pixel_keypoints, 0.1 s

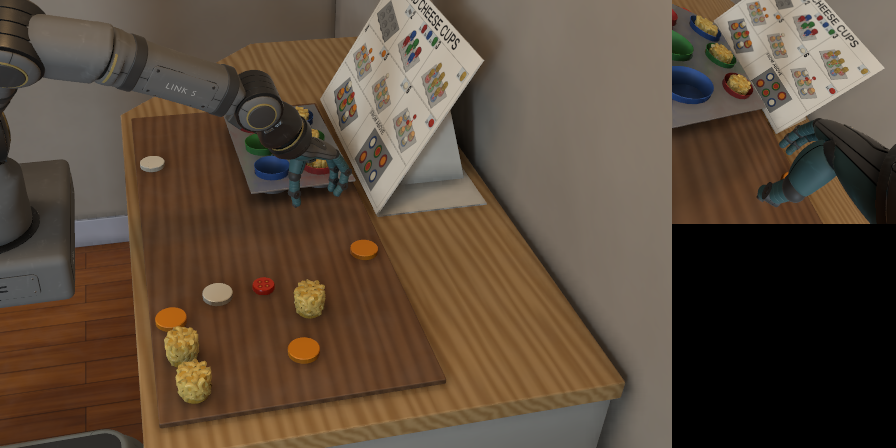R -31 -47 1287, -3 82 58, 83 -31 47, 54, tips 12 6 105, 18 72 105, 3 73 105. Base. Camera 788, 3 -82 -57

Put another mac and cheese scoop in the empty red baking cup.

R478383455452500458501481455t500500500i500500500m500500500 B500500500
